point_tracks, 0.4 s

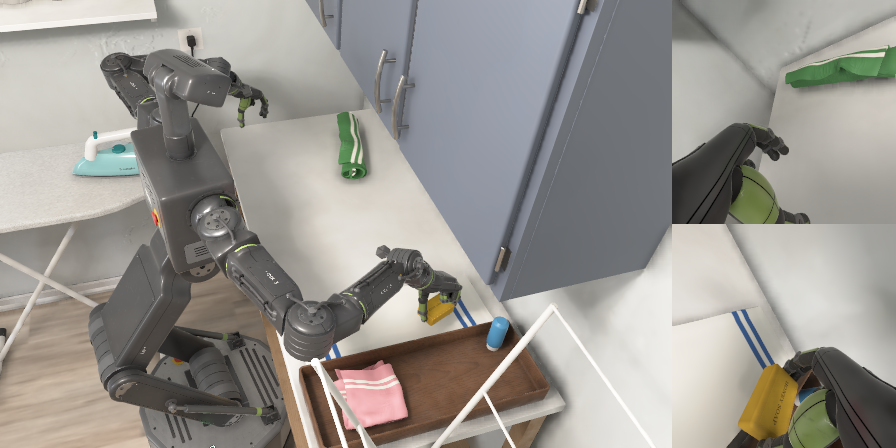R 247 204 1453, 12 84 52, 80 -39 45, 75, tips 15 3 124, 24 93 125, 7 93 126, -10 42 56, -22 42 51. L -263 -333 1889, -4 73 68, -68 48 -56, 71, tips 15 -4 124, 23 -89 126, 7 -90 125, -10 -40 66, -21 -39 59. Base. Camera 1228, 4 -73 -68
0: (435.3, 267.3, 1.390)
1: (422.6, 316.2, 1.431)
2: (451.0, 298.3, 1.474)
3: (0.015, 0.003, 0.124)
4: (0.024, 0.093, 0.125)
5: (0.007, 0.093, 0.126)
6: (-0.010, 0.042, 0.056)
7: (-0.022, 0.042, 0.051)
10: (249.7, 83.5, 1.807)
11: (240.8, 122.9, 1.864)
12: (262.5, 112.0, 1.914)
13: (0.015, -0.004, 0.124)
14: (0.023, -0.089, 0.126)
15: (0.007, -0.090, 0.125)
16: (-0.010, -0.040, 0.066)
17: (-0.021, -0.039, 0.059)
base: (0.000, 0.000, 0.000)

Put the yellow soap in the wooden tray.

0: (433.4, 303.2, 1.336)
1: (415.5, 349.0, 1.384)
2: (446.9, 340.7, 1.404)
3: (0.016, 0.019, 0.124)
4: (0.023, 0.084, 0.126)
5: (0.007, 0.086, 0.125)
6: (-0.011, 0.042, 0.057)
7: (-0.021, 0.042, 0.051)
10: (249.5, 83.5, 1.807)
11: (240.6, 122.9, 1.863)
12: (262.3, 112.0, 1.914)
13: (0.015, -0.003, 0.124)
16: (-0.010, -0.041, 0.066)
